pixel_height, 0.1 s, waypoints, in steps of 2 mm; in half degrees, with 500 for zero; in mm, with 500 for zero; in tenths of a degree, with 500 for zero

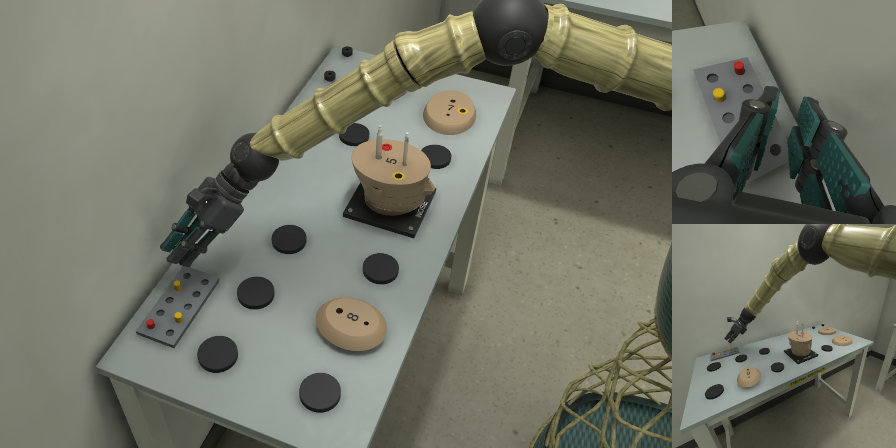R -285 1033 899, -63 70 -34, -49 -2 87, 21. Base. Camera 1932, 0 73 68, 100 0 0

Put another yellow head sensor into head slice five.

R171265438497503503500 B500500500
